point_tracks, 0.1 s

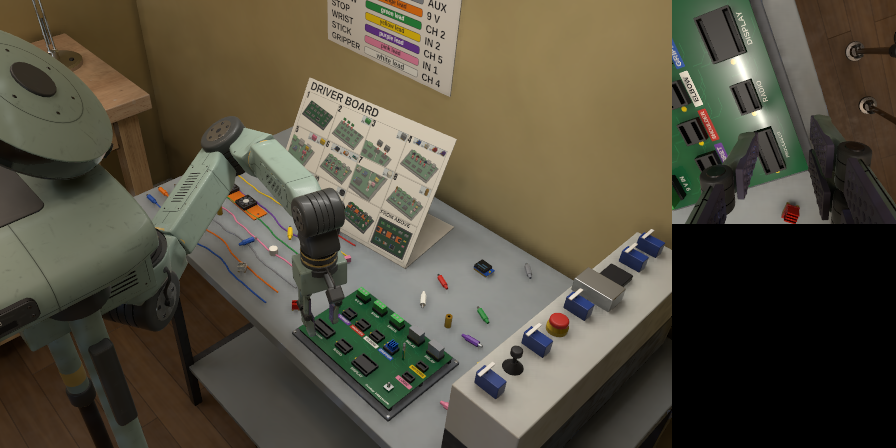R -27 172 1207, 1 77 63, -93 24 -29, 37. Base. Camera 995, 0 -77 -63
0: (318.6, 268.9, 1.131)
1: (334.4, 312.3, 1.215)
2: (305.6, 321.0, 1.199)
base: (0.000, 0.000, 0.000)

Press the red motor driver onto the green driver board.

0: (306.5, 254.4, 1.169)
1: (323.2, 299.0, 1.250)
2: (294.0, 304.2, 1.240)
